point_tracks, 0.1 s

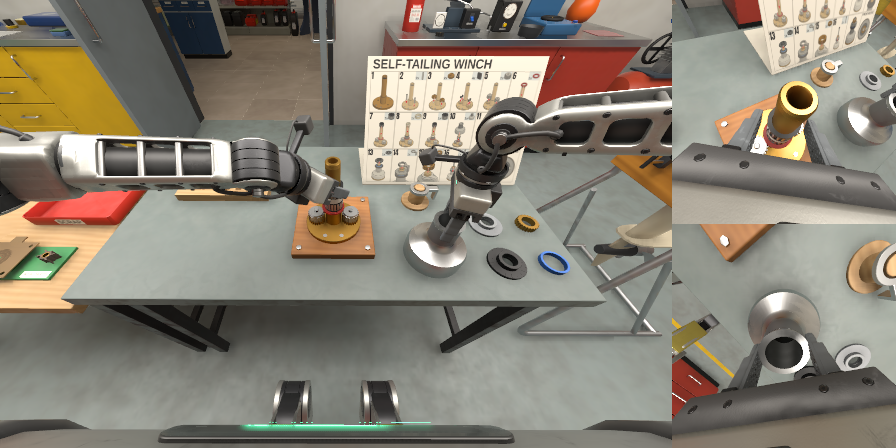R 234 1 468, 0 64 76, 34 -72 61, 58. L -9 -82 492, 48 -1 88, 76 50 -42, 58. Base. Head 0 50. Camera 470, 0 -64 -77
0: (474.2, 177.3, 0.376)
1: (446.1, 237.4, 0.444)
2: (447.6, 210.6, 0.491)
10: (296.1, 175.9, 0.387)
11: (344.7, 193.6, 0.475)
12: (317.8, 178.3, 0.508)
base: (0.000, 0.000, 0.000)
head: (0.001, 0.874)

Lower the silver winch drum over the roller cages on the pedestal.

0: (481.7, 160.4, 0.351)
1: (450.5, 224.6, 0.423)
2: (451.6, 201.0, 0.463)
10: (280.9, 176.6, 0.365)
11: (334.8, 194.9, 0.454)
12: (307.4, 178.8, 0.487)
